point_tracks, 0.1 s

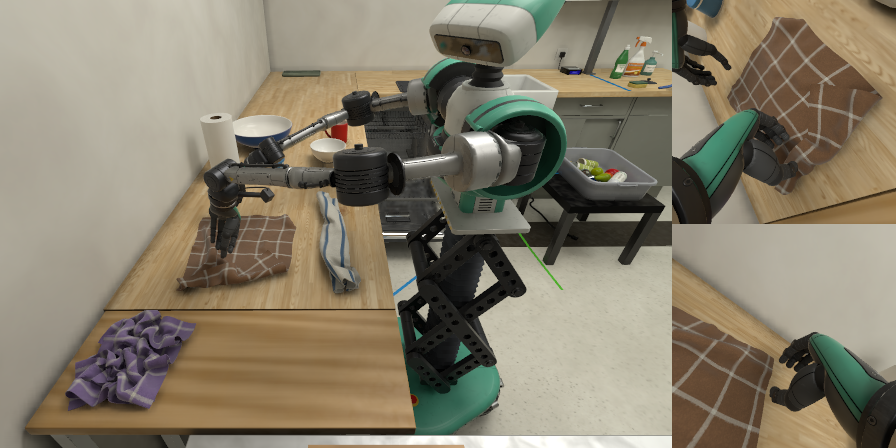R -341 -74 1119, -28 79 54, -96 -23 -15, 40, tips 15 20 124, 21 75 125, 4 75 126, -12 75 122, -28 77 109. L -281 67 914, -20 97 15, 7 16 -98, 36, tips 15 -22 124, 21 -73 126, 4 -73 126, -12 -72 122, -28 -75 109. Base. Camera 1557, -1 -82 -57
0: (230.8, 165.8, 1.054)
1: (235.9, 201.8, 1.124)
2: (216.6, 197.2, 1.114)
3: (0.015, 0.020, 0.124)
4: (0.021, 0.075, 0.125)
5: (0.004, 0.075, 0.126)
6: (-0.012, 0.075, 0.122)
7: (-0.028, 0.077, 0.109)
10: (233.0, 203.4, 0.896)
11: (222.7, 251.8, 0.886)
12: (227.8, 246.6, 0.941)
13: (0.015, -0.022, 0.124)
14: (0.021, -0.073, 0.126)
15: (0.004, -0.073, 0.126)
16: (-0.012, -0.072, 0.122)
17: (-0.028, -0.075, 0.109)
base: (0.000, 0.000, 0.000)

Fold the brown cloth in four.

0: (239.8, 169.1, 1.059)
1: (250.7, 204.3, 1.129)
2: (231.5, 202.3, 1.125)
3: (0.015, 0.019, 0.124)
4: (0.020, 0.074, 0.125)
6: (-0.012, 0.074, 0.122)
10: (237.5, 207.4, 0.912)
11: (224.9, 254.5, 0.898)
12: (230.9, 250.2, 0.953)
13: (0.015, -0.021, 0.125)
17: (-0.029, -0.074, 0.110)
